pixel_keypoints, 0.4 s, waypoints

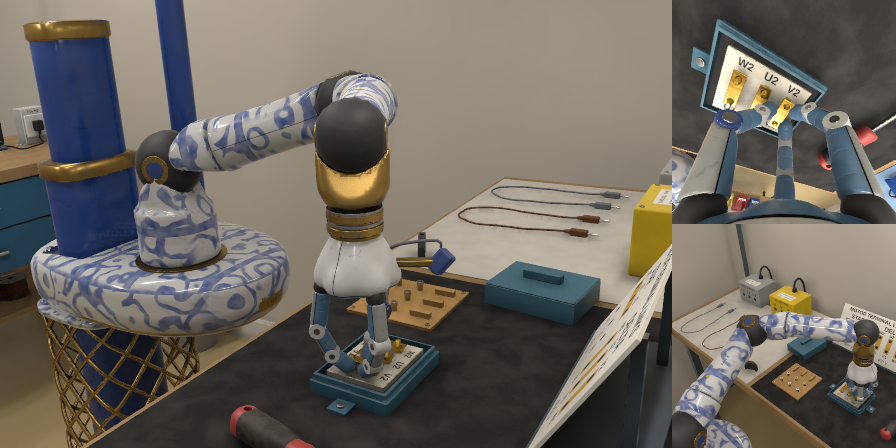R 28 151 710, 5 95 30, -55 28 -79, 14, tips 0 -17 147, 11 8 146, -11 8 146. Base. Camera 402, -5 -95 -31

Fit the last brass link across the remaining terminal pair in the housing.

R519551500533689505514714496t500496499i507502501m493502501 B500500500
